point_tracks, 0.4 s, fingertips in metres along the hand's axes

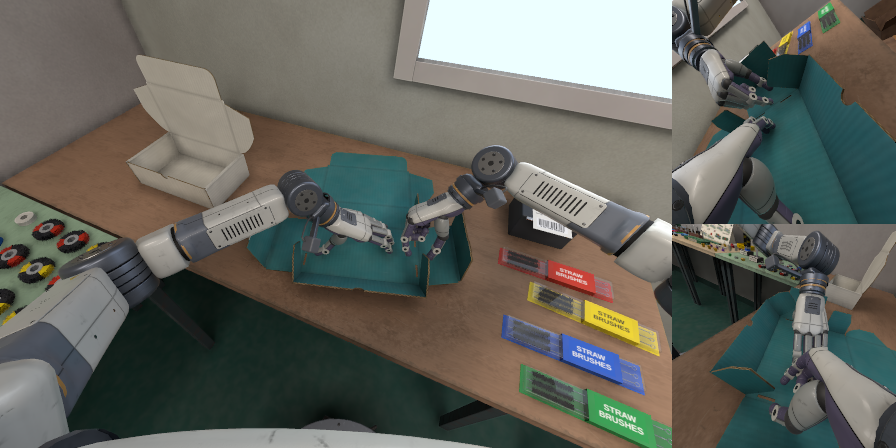R 182 62 625, -6 90 44, -97 -15 17, 18, tips 15 24 124, 15 69 125, 6 44 70, -10 41 62, -22 40 56. L 41 70 679, 2 62 78, -100 5 -2, 96, tips 16 36 106, 21 -130 107, 5 -131 108, -12 -131 104, -31 -125 83. Base. Head 3 50. Camera 564, 0 -64 -77
0: (429.4, 200.1, 0.573)
1: (427.2, 252.9, 0.622)
2: (409.6, 250.1, 0.629)
3 thumb: (0.015, 0.024, 0.124)
4 index: (0.015, 0.069, 0.125)
5 middle: (0.006, 0.044, 0.070)
6 ring: (-0.010, 0.041, 0.062)
7 little: (-0.022, 0.040, 0.056)
10: (354.1, 220.5, 0.585)
11: (327.8, 253.9, 0.677)
12: (376.8, 251.2, 0.680)
13 thumb: (0.016, 0.036, 0.106)
14 index: (0.021, -0.130, 0.107)
15 middle: (0.005, -0.131, 0.108)
16 ring: (-0.012, -0.131, 0.104)
17 little: (-0.031, -0.125, 0.083)
base: (0.000, 0.000, 0.000)
head: (0.051, 0.880)

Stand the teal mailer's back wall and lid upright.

0: (431.1, 193.3, 0.565)
1: (428.1, 246.7, 0.617)
2: (411.1, 244.0, 0.623)
3 thumb: (0.016, 0.024, 0.124)
4 index: (0.015, 0.068, 0.125)
5 middle: (0.007, 0.043, 0.073)
6 ring: (-0.010, 0.041, 0.065)
7 little: (-0.021, 0.040, 0.059)
10: (354.4, 224.7, 0.597)
11: (326.3, 257.1, 0.686)
12: (374.4, 255.7, 0.692)
13 thumb: (0.015, 0.032, 0.110)
15 middle: (0.004, -0.115, 0.116)
16 ring: (-0.012, -0.131, 0.105)
17 little: (-0.030, -0.126, 0.083)
head: (0.054, 0.879)
